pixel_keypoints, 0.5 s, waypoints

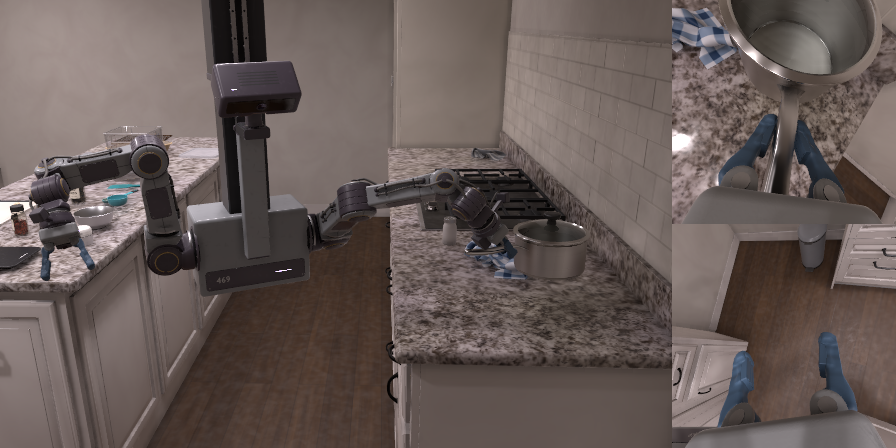R -551 93 1248, 33 91 -26, -92 24 -32, 72. L 411 62 1458, 63 60 49, 40 28 -87, 14. Base. Camera 701, -2 -95 -32

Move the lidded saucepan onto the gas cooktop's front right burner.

R222487500 L643484497672529500667525493 B499501502
